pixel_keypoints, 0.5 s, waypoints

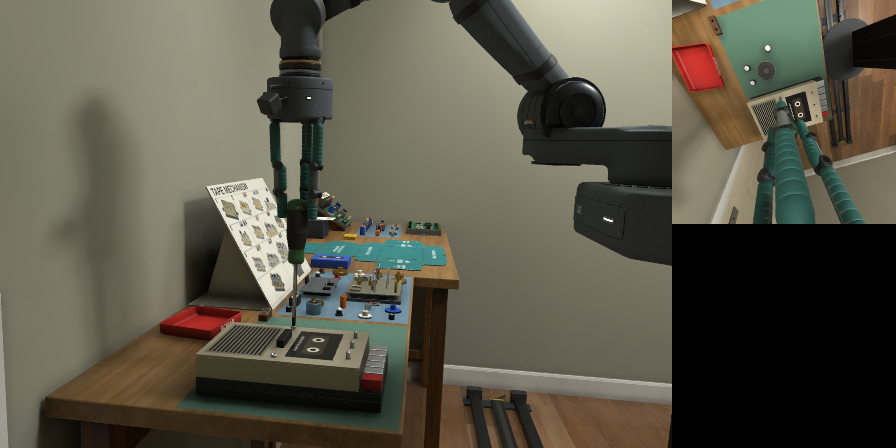R -57 -25 876, -1 98 18, 96 -4 29, 39. Base. Camera 350, 3 -99 -13

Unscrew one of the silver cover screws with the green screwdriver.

R460363498452480489460476506 B500500500
